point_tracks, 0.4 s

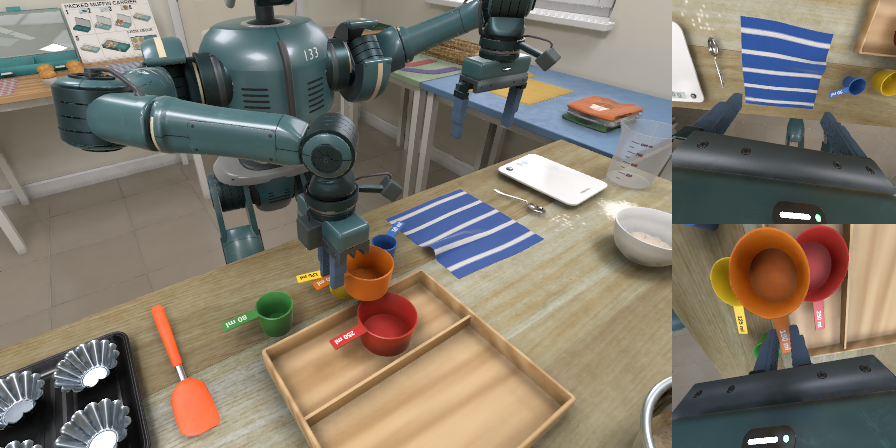R -6 75 574, 0 80 60, 54 51 -67, 17. L 274 -184 719, 1 80 60, -91 26 -33, 110. Base. Camera 528, -1 -80 -60
0: (330.4, 207.2, 0.501)
1: (324.7, 266.2, 0.586)
2: (337.9, 281.0, 0.561)
10: (497.1, 56.1, 0.648)
11: (453.7, 130.5, 0.698)
12: (508.1, 118.4, 0.741)
base: (0.000, 0.000, 0.000)

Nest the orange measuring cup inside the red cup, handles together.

0: (354.3, 230.7, 0.457)
1: (347.9, 295.8, 0.535)
2: (356.4, 305.0, 0.521)
10: (497.2, 56.1, 0.648)
11: (453.7, 130.5, 0.698)
12: (508.1, 118.4, 0.741)
